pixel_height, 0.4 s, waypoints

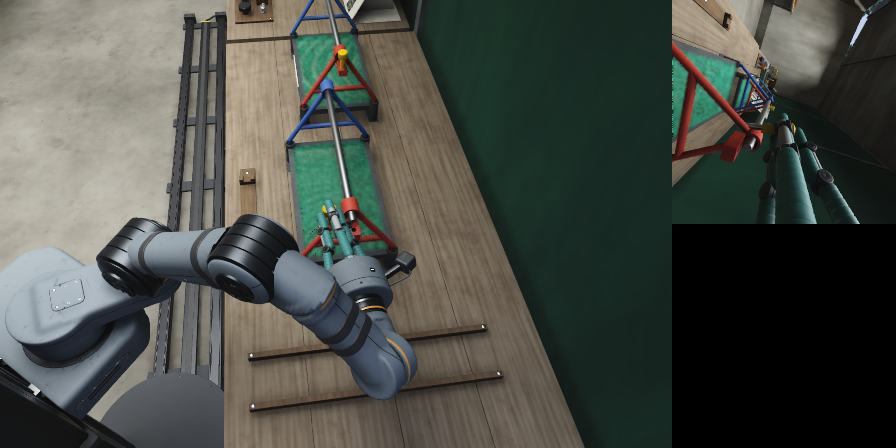R -3 675 516, -25 10 96, -87 -46 -18, 21. Base. Camera 944, 1 81 59, 100 -1 0

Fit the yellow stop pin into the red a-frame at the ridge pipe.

R354213277511515506479 B500500500
